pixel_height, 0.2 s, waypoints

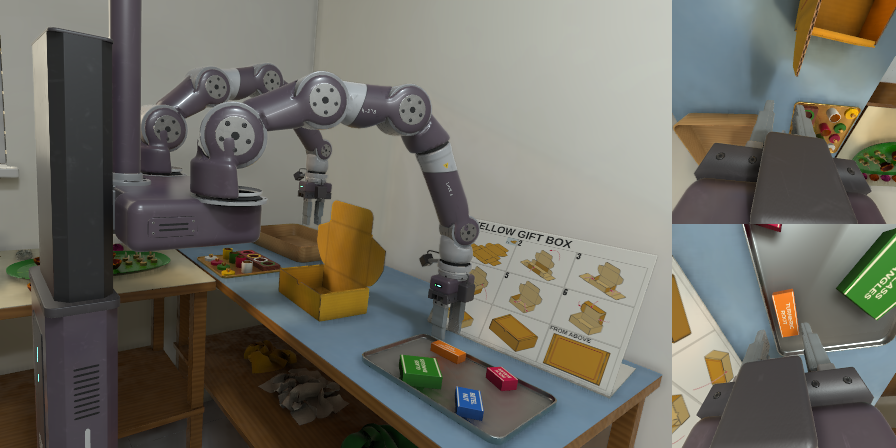R 273 376 895, 2 100 1, -77 2 -64, 48. L -54 250 1369, -2 100 -1, -84 -2 -54, 29. Base. Camera 435, 2 18 98, 100 -9 0

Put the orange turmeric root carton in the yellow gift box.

R444332049500501500497 L311220185 B500500500
